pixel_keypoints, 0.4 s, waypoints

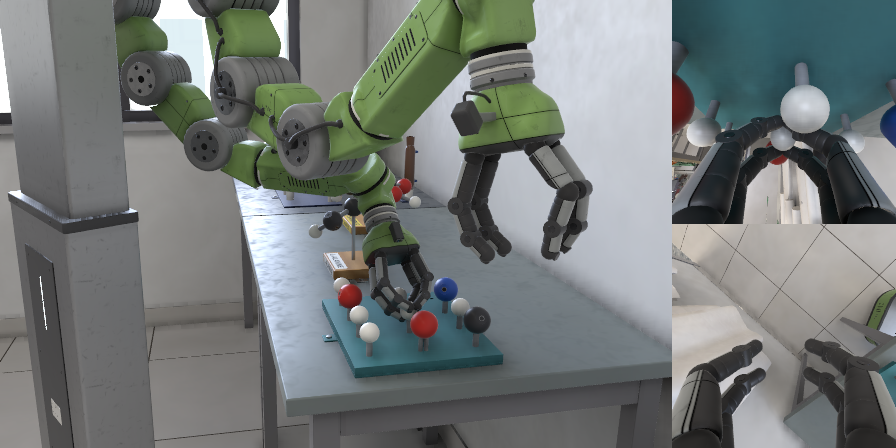R 180 19 627, 15 99 6, -77 8 64, 46, tips 18 -31 147, 18 31 146, -18 30 146, -18 -30 146. L 118 136 1060, 24 86 -45, 94 -9 33, 0, tips 20 4 146, 18 -8 146, -18 -8 145, -18 6 145. Base. Camera 444, 0 -97 -26

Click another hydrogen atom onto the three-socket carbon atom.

R669340502720523501654529501t500499500i500501500m500501500r500499500 L551514496t498475484i500534477m500532479r500468480 B500500500
